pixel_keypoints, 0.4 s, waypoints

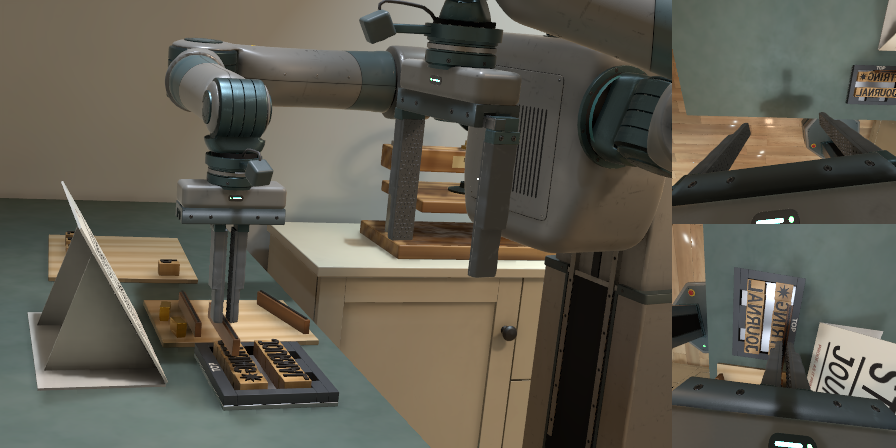R -141 111 1327, -8 97 21, -95 -1 -31, 8. L 97 19 977, -9 98 20, -46 -22 86, 128. Base. Camera 467, 9 -98 -20

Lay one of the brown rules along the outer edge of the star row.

R395512474396653472380654474 L615337501560502501647558501 B500500500
